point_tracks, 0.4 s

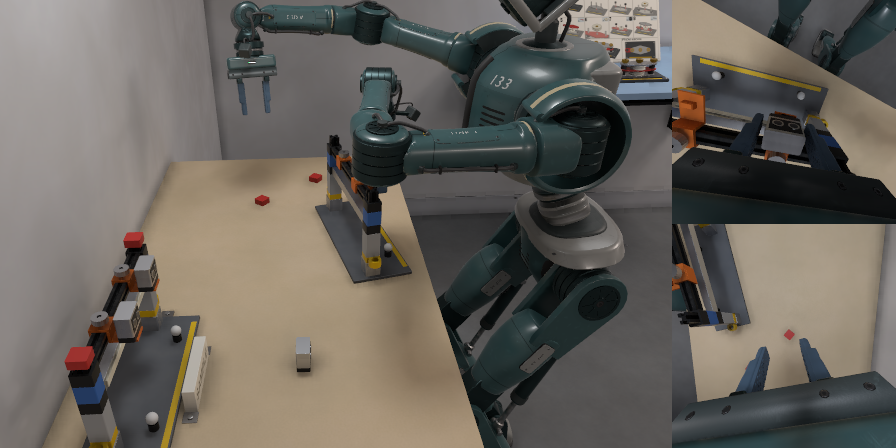R -190 -273 1408, 8 96 27, -96 14 -22, 43. L 86 -92 1253, 2 86 51, 27 48 -83, 56. Base. Camera 734, -1 -86 -51
0: (249.1, 55.5, 1.375)
1: (268.2, 106.6, 1.415)
2: (241.7, 109.2, 1.401)
10: (376.9, 125.9, 1.192)
11: (381.9, 187.4, 1.221)
12: (370.0, 172.2, 1.285)
base: (0.000, 0.000, 0.000)

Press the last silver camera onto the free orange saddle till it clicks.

0: (249.2, 55.5, 1.375)
1: (268.2, 106.6, 1.415)
2: (241.8, 109.2, 1.401)
10: (368.2, 109.0, 1.149)
11: (373.7, 173.7, 1.176)
12: (361.7, 157.7, 1.243)
base: (0.000, 0.000, -0.001)
